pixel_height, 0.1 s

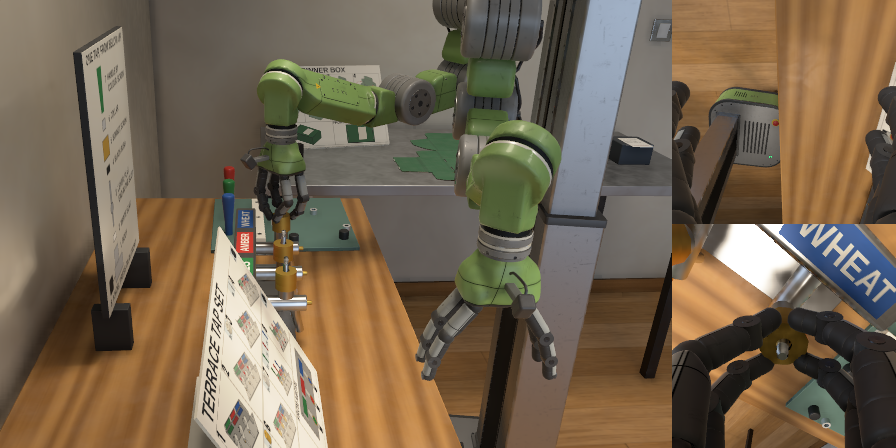R -88 492 1201, 0 100 1, -72 0 70, 4, tips 19 -9 145, 18 11 145, -18 15 146, -18 -16 146. L 203 460 673, 0 100 0, -100 0 -7, 126, tips 18 74 147, 18 -74 147, -18 -74 147, -18 74 147. Base. Camera 648, 2 39 92, 100 -4 0

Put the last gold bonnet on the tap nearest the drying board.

R280213154500500500496t498507497i501482492m501477489r501524487 L485360188 B500500500
